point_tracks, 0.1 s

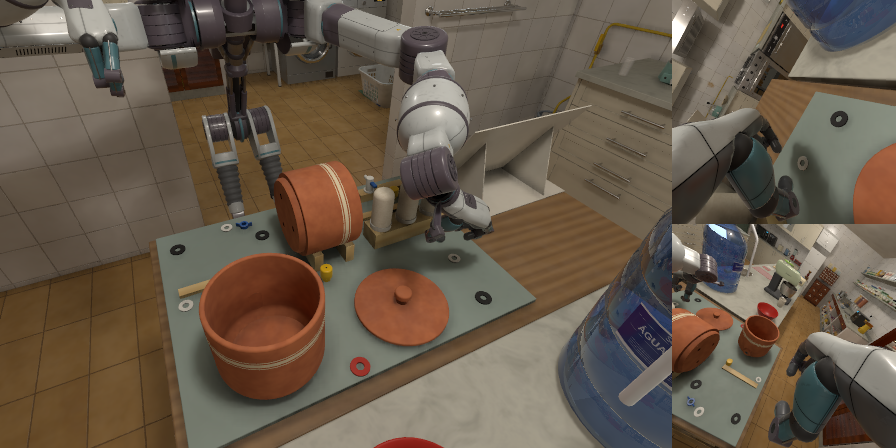R -398 -243 677, -2 77 64, 43 58 -69, 29, tips 24 24 133, 25 92 135, 9 54 93. L 267 33 849, -7 50 86, -99 6 -11, 26, tips 24 -26 133, 25 -91 135, 9 -54 93. Base. Camera 656, 2 -77 -64
0: (91.9, 16.4, 0.600)
1: (117.5, 85.8, 0.694)
2: (118.3, 94.7, 0.660)
3: (0.024, 0.024, 0.133)
4: (0.025, 0.092, 0.135)
5: (0.009, 0.054, 0.093)
10: (471.5, 209.5, 0.746)
11: (441.7, 238.0, 0.846)
12: (460.9, 236.6, 0.852)
13: (0.024, -0.026, 0.133)
14: (0.025, -0.091, 0.135)
15: (0.009, -0.054, 0.093)
base: (0.000, 0.000, 0.000)

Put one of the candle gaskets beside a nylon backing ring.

0: (91.9, 16.4, 0.600)
1: (117.5, 85.9, 0.693)
2: (118.3, 94.7, 0.660)
4: (0.025, 0.092, 0.134)
5: (0.008, 0.054, 0.093)
10: (479.3, 214.3, 0.735)
11: (449.0, 246.3, 0.831)
12: (469.9, 245.1, 0.836)
13: (0.024, -0.024, 0.134)
14: (0.025, -0.092, 0.135)
15: (0.008, -0.054, 0.093)
